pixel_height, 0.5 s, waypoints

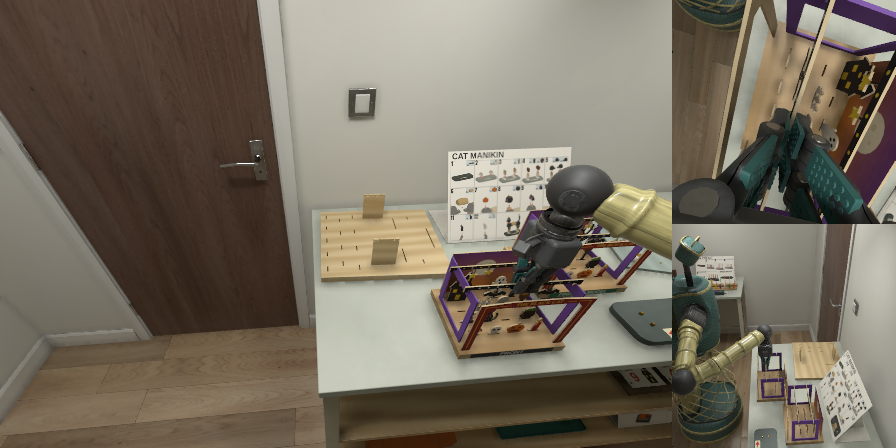R 402 492 423, 0 100 -1, -9 1 100, 3. Base. Camera 672, 0 61 79, 100 0 0

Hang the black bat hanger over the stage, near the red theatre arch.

R522287169500500500497 B500500500
